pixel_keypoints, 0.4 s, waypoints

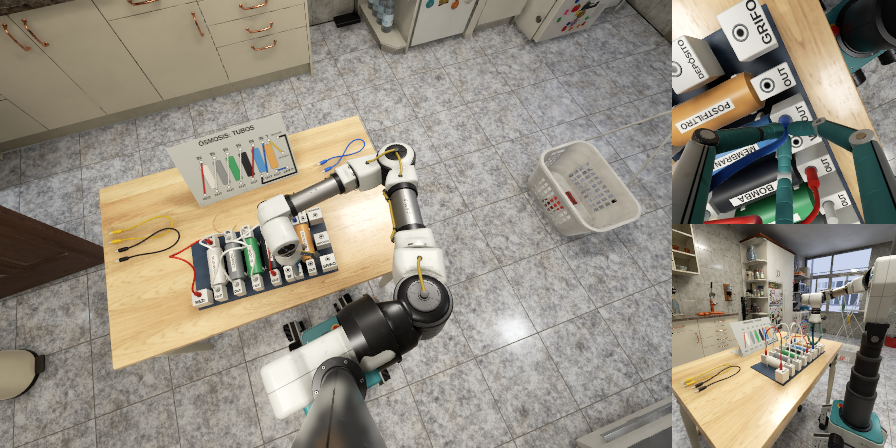R -138 137 1036, 0 36 93, -64 72 -27, 3, tips 0 -6 200, 8 6 200, -6 4 200. Base. Camera 1121, 0 -36 -93

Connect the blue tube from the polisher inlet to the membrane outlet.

R454545501460556500458560503t500512496i486490495m515490494 B500500500
